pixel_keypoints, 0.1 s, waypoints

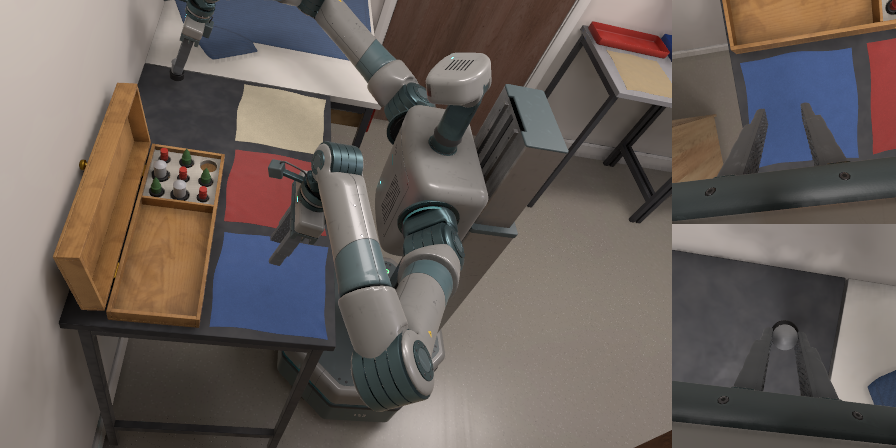R -428 -436 1494, -47 56 68, -2 -78 62, 29. L -116 48 1081, -46 56 69, -2 -78 62, 44. Base. Camera 1054, 23 -61 -76

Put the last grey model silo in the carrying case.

R364231469350291473353277470 L465483499442516500440555500 B500500500
